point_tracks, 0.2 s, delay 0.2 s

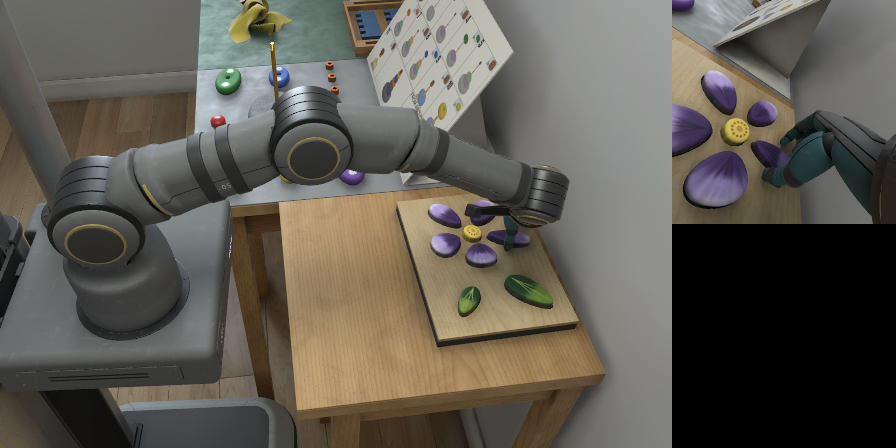R 281 14 998, 0 68 73, 32 -69 65, 25, tips 12 14 105, 12 65 106, 5 37 59. Base. Camera 778, 0 -68 -73
0: (525.9, 177.2, 0.910)
1: (507.2, 241.7, 0.984)
2: (510.9, 222.3, 1.013)
3: (0.012, 0.014, 0.105)
4: (0.012, 0.065, 0.106)
5: (0.005, 0.037, 0.059)
base: (0.000, 0.000, 0.000)

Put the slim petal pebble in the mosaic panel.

0: (529.5, 164.2, 0.885)
1: (495.2, 231.3, 0.956)
2: (501.1, 203.6, 0.997)
3: (0.012, 0.000, 0.105)
4: (0.012, 0.079, 0.106)
5: (0.005, 0.037, 0.061)
